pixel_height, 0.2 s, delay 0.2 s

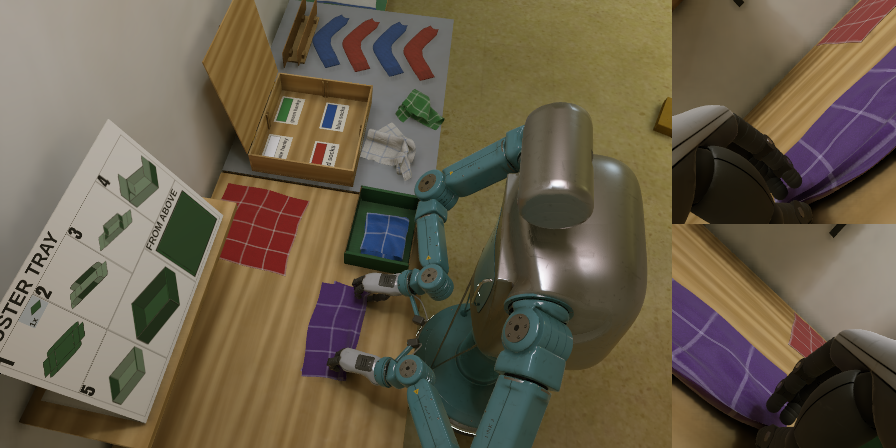R 74 1229 525, -29 95 9, -91 -31 28, 13, tips 15 32 124, 21 61 125, 4 60 125. L 17 1230 340, -29 95 9, 91 31 -28, 14, tips 15 -32 124, 21 -61 126, 4 -62 125. Base. Camera 1256, 0 85 52, 100 0 0

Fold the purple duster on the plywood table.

R365295030499500496520t500490501i500510500m500511500 L344366028499500496520t500510500i500489499m500490500 B500500500
